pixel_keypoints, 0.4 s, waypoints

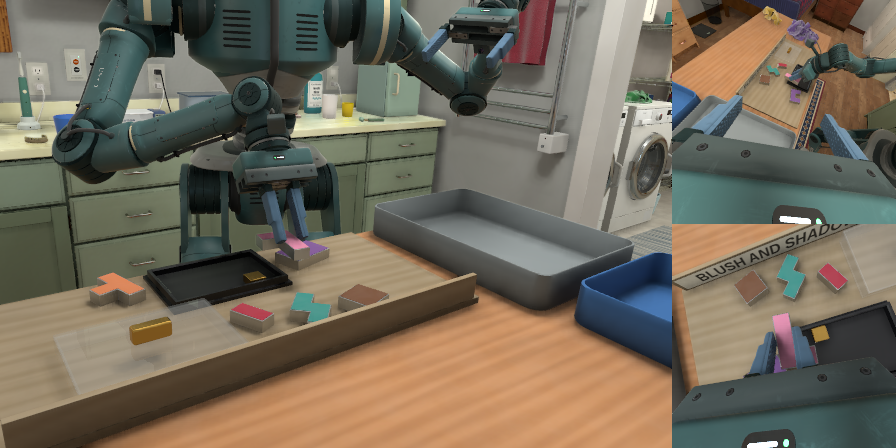R -65 13 777, 26 95 -20, -86 13 -49, 24. L 209 -286 921, -57 69 -45, -78 -26 57, 110. Base. Camera 355, 5 -94 -33

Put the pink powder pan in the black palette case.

R430400482440519457413519481 L652194500 B500500500
